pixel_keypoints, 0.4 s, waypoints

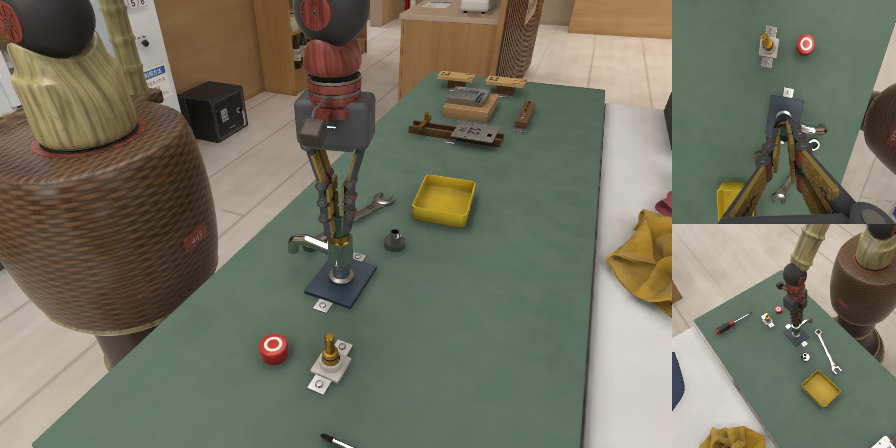R 5 -7 638, 3 82 58, -97 -12 22, 9. Camera 1302, -4 -82 -58

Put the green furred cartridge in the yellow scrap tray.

R499339467509463473495461470
